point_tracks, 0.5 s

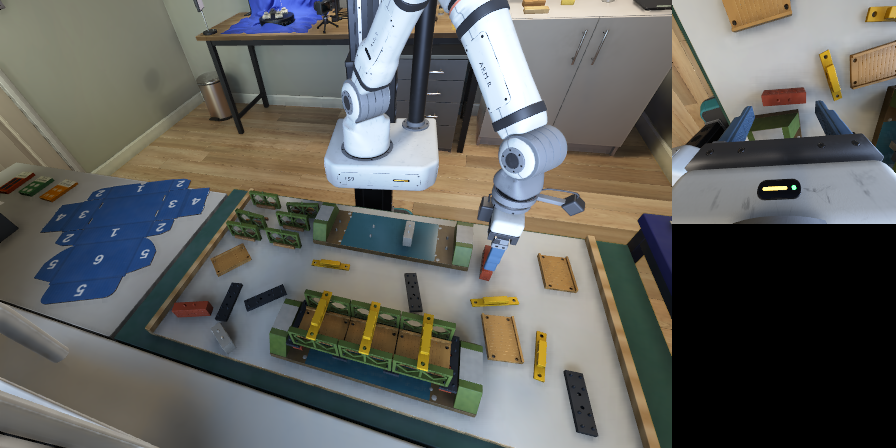R 319 45 637, 10 69 72, -38 69 -61, 89. Camera 599, -10 -69 -72
0: (509.4, 201.6, 0.551)
1: (493.2, 226.3, 0.670)
2: (489.5, 265.7, 0.604)

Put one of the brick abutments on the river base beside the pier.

0: (509.1, 206.3, 0.557)
1: (493.2, 230.0, 0.677)
2: (489.2, 269.3, 0.610)
